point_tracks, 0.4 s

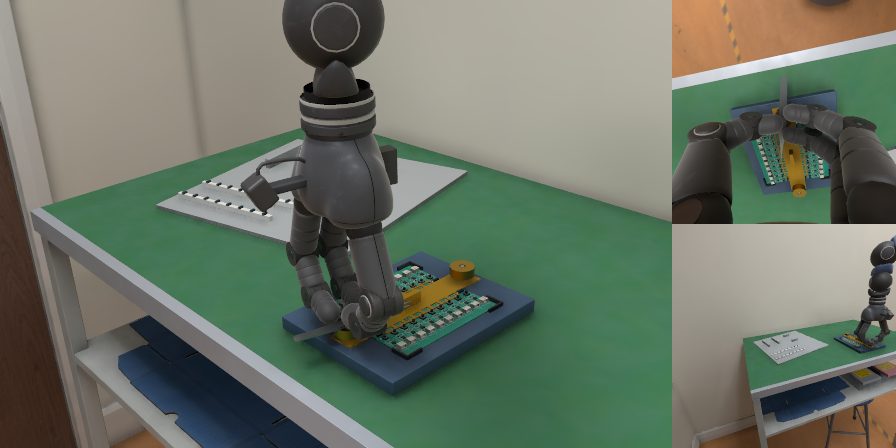R 11 85 716, 5 91 41, -44 -35 83, 0, tips 0 -13 158, 15 8 160, -15 9 160. Camera 1189, -5 -91 -41
0: (341.2, 194.1, 0.667)
1: (352.8, 324.5, 0.707)
2: (342.5, 314.4, 0.724)
3: (0.000, -0.013, 0.158)
4: (0.015, 0.008, 0.160)
5: (-0.015, 0.009, 0.160)

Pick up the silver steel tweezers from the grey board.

0: (341.2, 194.2, 0.666)
1: (355.8, 327.7, 0.702)
2: (339.5, 311.7, 0.728)
3: (0.000, -0.019, 0.158)
4: (0.015, 0.016, 0.160)
5: (-0.015, 0.018, 0.159)
